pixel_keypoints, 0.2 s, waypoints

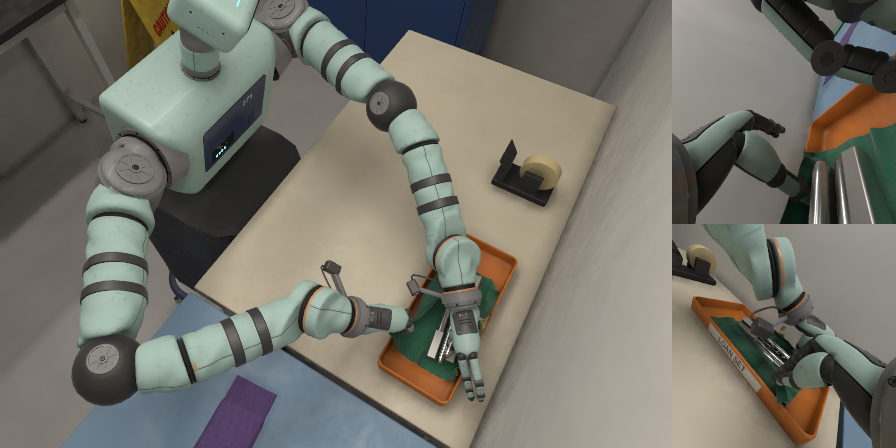R 112 174 861, 30 30 91, 95 4 -32, 0, tips 9 40 104, 15 39 104, 1 43 108. L 225 253 822, 23 85 47, 2 -49 87, 81, tips 12 11 103, 18 -86 105, 4 -89 106. Base. Camera 883, -1 -52 -85

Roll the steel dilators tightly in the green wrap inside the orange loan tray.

R548630500t505513495i501491496m503491495 L619639502t500500501i500497499m500500500 B500500500
